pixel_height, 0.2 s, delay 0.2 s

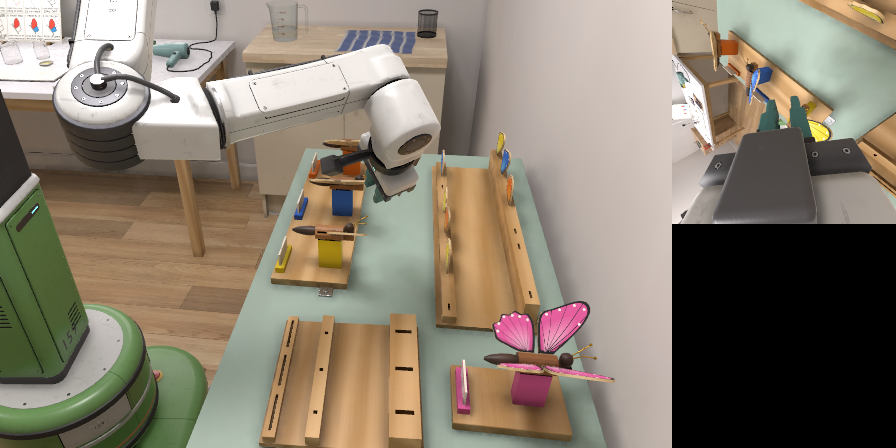R 61 460 783, -8 79 61, 42 58 -70, 20. Base. Camera 638, -1 56 83, 100 2 0

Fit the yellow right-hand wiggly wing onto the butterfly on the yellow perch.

R398174175485472486500 B500500500
